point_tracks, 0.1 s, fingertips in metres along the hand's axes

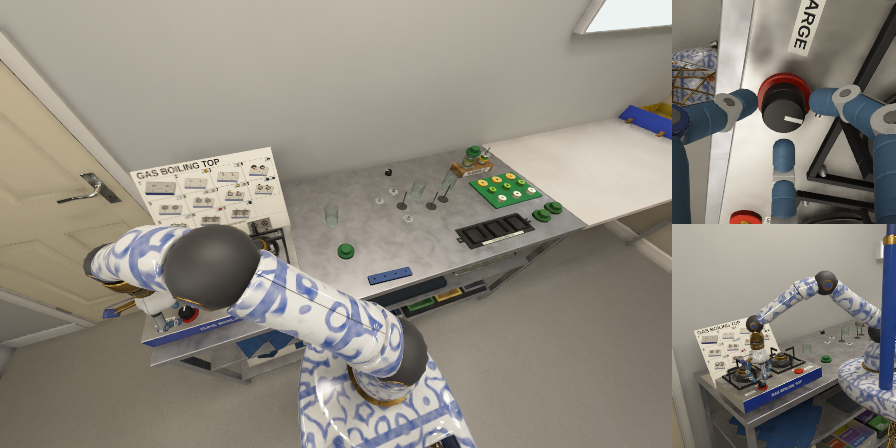R -421 234 612, -1 65 76, -5 -76 64, 41, tips 0 -29 145, 25 14 146, -24 14 146. Base. Camera 1596, 0 -64 -77
0: (154.4, 290.5, 0.521)
1: (176.7, 320.4, 0.593)
2: (185.4, 297.8, 0.632)
3 thumb: (0.000, -0.029, 0.145)
4 index: (0.025, 0.014, 0.146)
5 middle: (-0.024, 0.014, 0.146)
base: (0.000, 0.000, 0.000)

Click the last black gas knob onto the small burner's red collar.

0: (151.5, 288.4, 0.512)
1: (174.2, 319.8, 0.582)
2: (183.8, 295.5, 0.624)
3 thumb: (0.000, -0.030, 0.147)
4 index: (0.027, 0.015, 0.146)
5 middle: (-0.026, 0.015, 0.146)
